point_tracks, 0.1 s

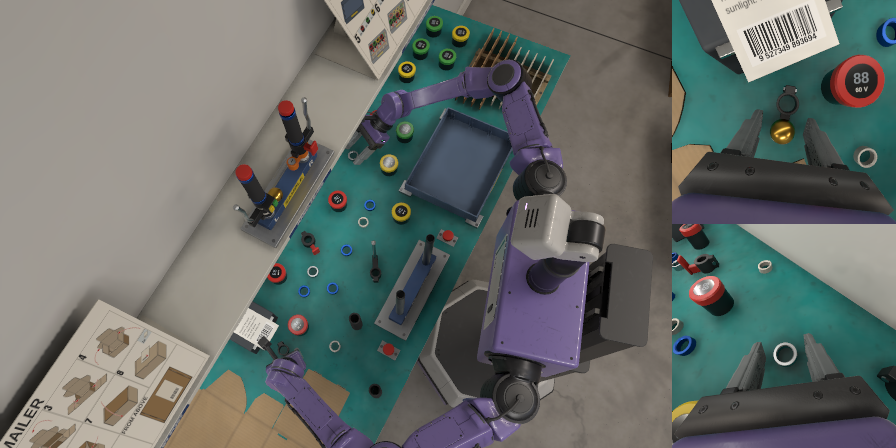R 54 -221 1711, -59 61 53, -50 -79 34, 55. L -136 375 1517, -7 4 100, 88 -46 8, 58. Base. Camera 1556, -10 -34 -94
0: (376.4, 125.3, 1.647)
1: (358.4, 161.4, 1.698)
2: (346.0, 143.4, 1.724)
10: (284.9, 368.1, 1.397)
11: (298.5, 351.7, 1.520)
12: (273.4, 365.2, 1.514)
base: (0.000, 0.000, 0.000)

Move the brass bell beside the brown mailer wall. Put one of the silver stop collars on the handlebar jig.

0: (376.4, 125.8, 1.649)
1: (358.3, 161.8, 1.700)
2: (346.0, 143.8, 1.726)
10: (285.3, 368.3, 1.399)
11: (298.7, 351.9, 1.522)
12: (273.7, 365.5, 1.516)
